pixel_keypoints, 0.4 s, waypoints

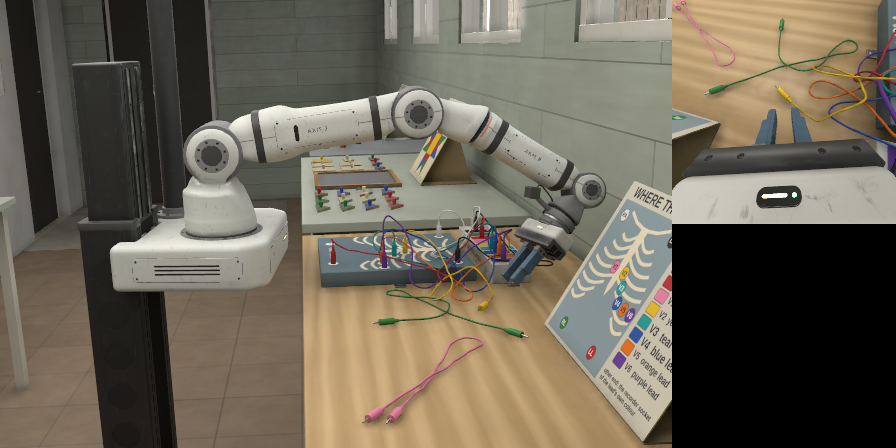R 349 101 1482, -65 75 -10, -37 -20 91, 20. Base. Camera 1312, -3 -97 -23

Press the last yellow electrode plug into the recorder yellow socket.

R705509505676582499664575499
